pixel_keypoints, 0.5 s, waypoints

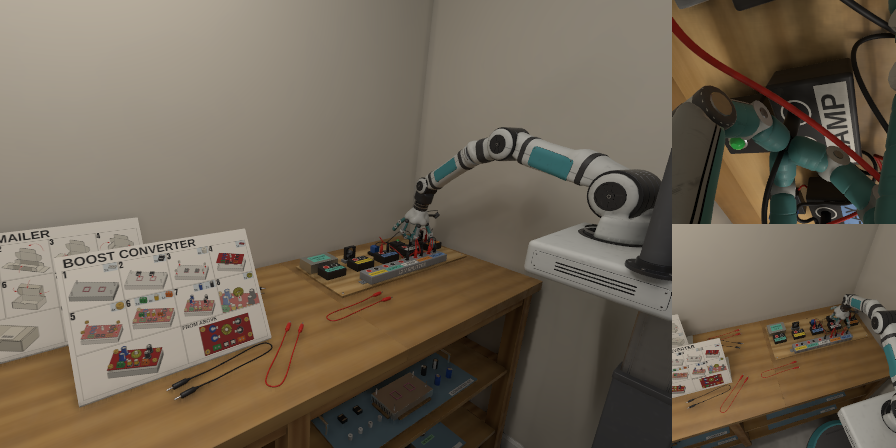R 326 66 1608, -18 88 44, -55 28 -79, 4, tips 0 -8 132, 94 -30 143, 7 9 131, -7 8 132, -93 -30 144. Base. Camera 570, 4 -96 -28

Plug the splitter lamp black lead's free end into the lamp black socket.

R580487501574523497573524504t500513490i495501502m492490492r509489490l503501501 B500500500
